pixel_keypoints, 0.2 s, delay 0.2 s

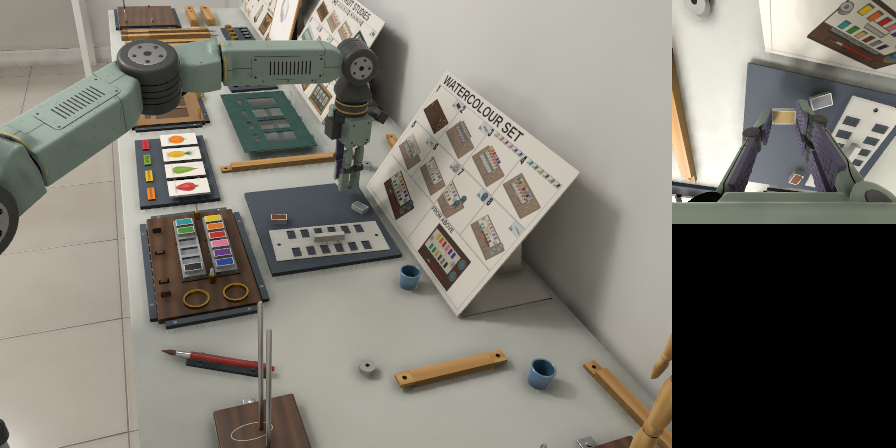R 17 -99 1185, -8 81 58, 49 54 -68, 29. Base. Camera 667, 7 -81 -58

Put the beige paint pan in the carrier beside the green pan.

R471352446456428441473441454 B500500500
